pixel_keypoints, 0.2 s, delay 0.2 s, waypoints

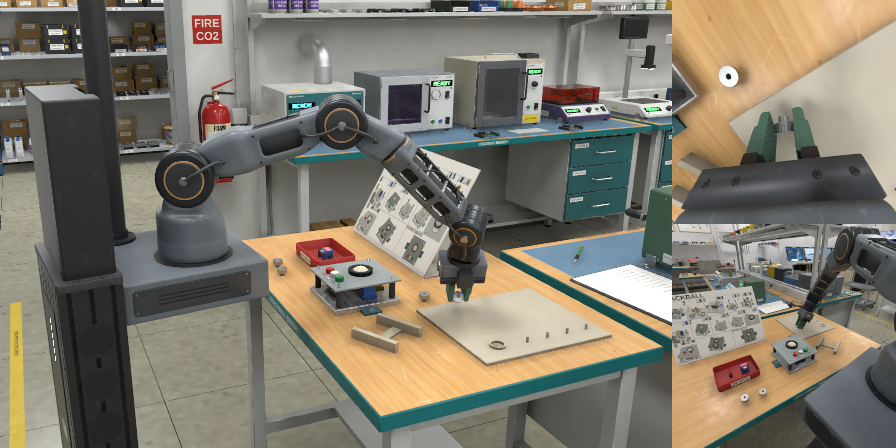R 268 150 1572, -1 77 64, 100 -2 4, 23. Base. Camera 666, 0 -95 -30

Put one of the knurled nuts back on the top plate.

R619520543611600505626599505 B500500500
